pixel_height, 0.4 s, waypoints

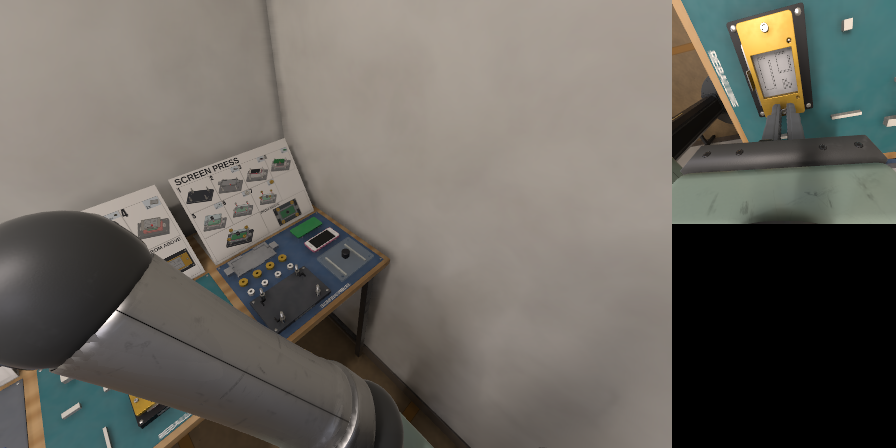R -355 661 252, 0 100 0, -60 0 80, 7. Base. Camera 707, 0 67 75, 100 0 0

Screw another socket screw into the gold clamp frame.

R179365047500590500493 B500500500
